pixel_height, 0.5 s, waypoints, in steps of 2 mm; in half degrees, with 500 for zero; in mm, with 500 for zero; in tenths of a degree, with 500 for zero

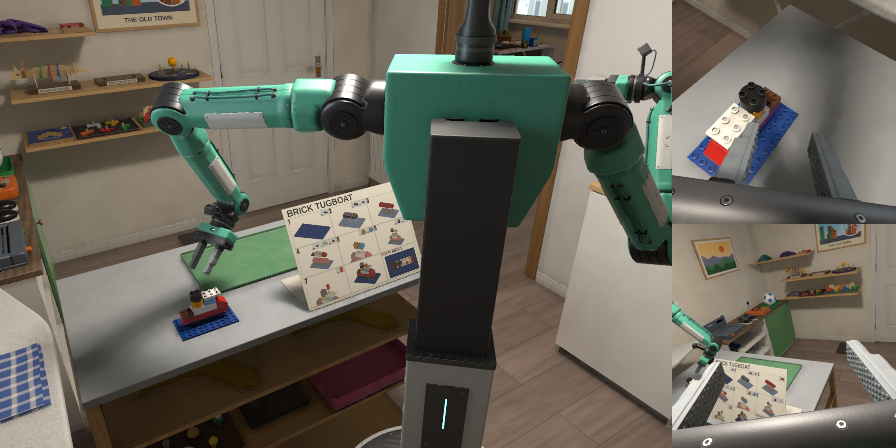R 615 304 1351, -86 7 50, 50 2 86, 110. L -386 761 1224, -40 66 -64, -85 1 53, 45. Base. Camera 1700, -1 46 89, 100 1 0

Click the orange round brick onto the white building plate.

R575086698500500500500 L241242460507537494495 B500500500
